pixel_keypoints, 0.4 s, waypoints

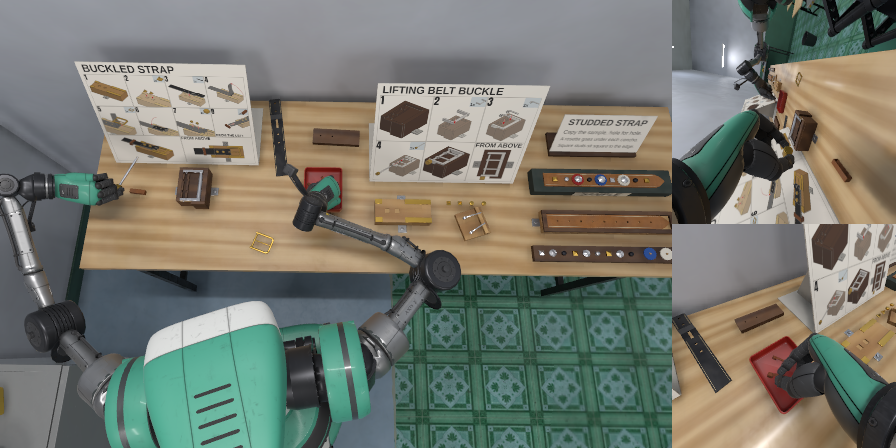R -61 -99 1149, -39 -6 92, 81 -50 31, 0, tips 15 41 125, 16 55 126, 7 44 66, -10 41 59, -21 40 54. L -568 -92 1082, 35 -27 90, -92 -30 26, 3, tips 15 -35 124, 16 -60 124, 6 -45 62, -10 -43 56, -22 -42 51. Base. Camera 1149, 1 -28 -96

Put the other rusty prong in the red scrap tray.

R494447519476451518482446517t500506498i501493498m500500500r501500500l501500500 L238461500278445499283446501t502486496i502513495m500500501r500501500l500500500 B500500500
